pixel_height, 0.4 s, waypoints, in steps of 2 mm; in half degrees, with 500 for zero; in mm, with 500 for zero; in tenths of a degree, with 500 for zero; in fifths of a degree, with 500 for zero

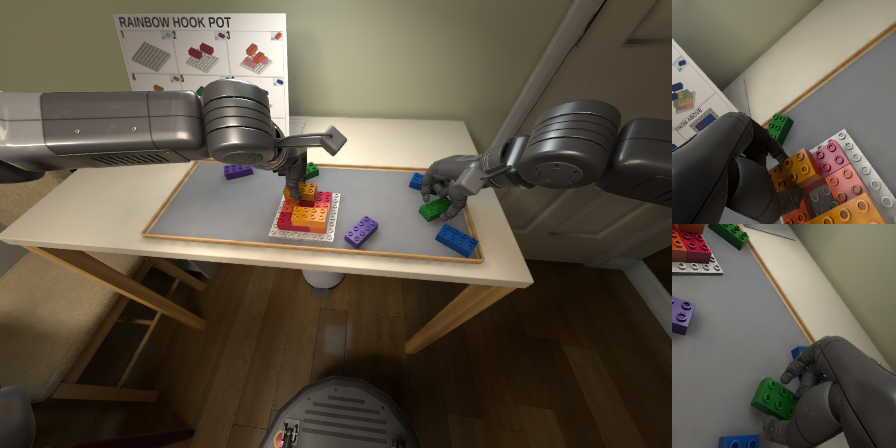R 191 350 310, 0 100 0, -40 0 91, 25, tips 15 19 124, 15 75 125, 6 43 74, -10 40 66, -21 39 60. L -82 328 345, 0 100 1, -11 1 -99, 15, tips 15 -26 124, 15 -66 125, 6 -45 63, -11 -42 56, -22 -42 51. Base. Head 6 39. Camera 1200, -2 79 61, 100 3 0

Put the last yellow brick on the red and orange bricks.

R435205425500500500499t500500500i500500500m500500500r500500500l500500500 L300194426499500500485t501485496i502515496m500500500r500500500l501500500 B500500500 E500500
